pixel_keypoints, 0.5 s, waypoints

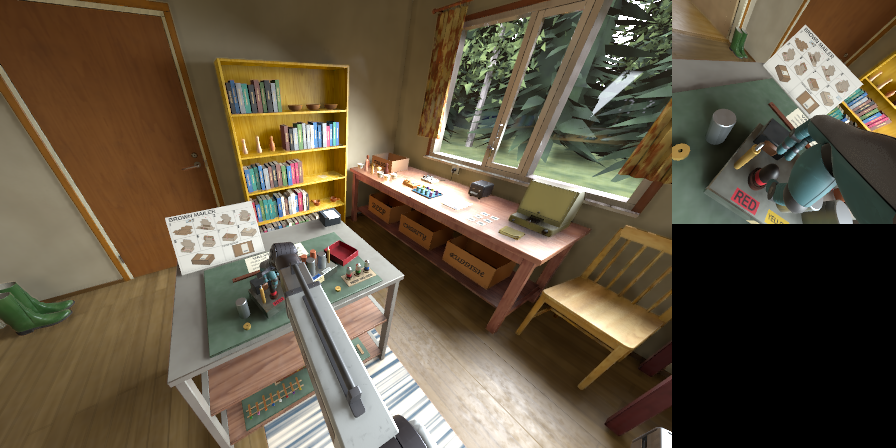R -260 231 892, 0 86 51, -70 -36 62, 36, tips 15 22 122, 24 73 123, 7 73 123, -9 31 78, -18 32 70. Base. Camera 797, 0 -86 -51

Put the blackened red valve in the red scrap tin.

R430559517438597522433588512t500508500i500494500m500494500r500500499l500500501 B500500500
